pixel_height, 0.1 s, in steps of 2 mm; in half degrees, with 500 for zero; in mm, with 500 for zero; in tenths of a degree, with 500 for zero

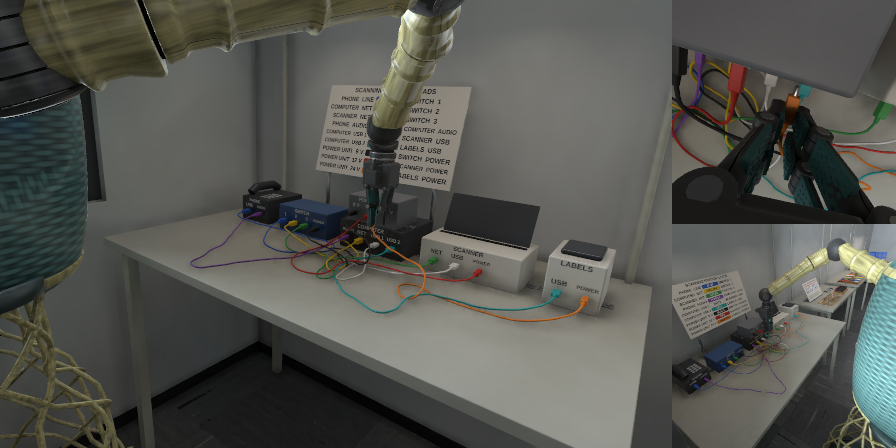R 120 284 1076, 0 100 1, 79 0 -61, 11. Base. Camera 1188, 1 27 96, 100 -4 0

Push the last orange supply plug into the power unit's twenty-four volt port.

R378217451500500500489 B500500500
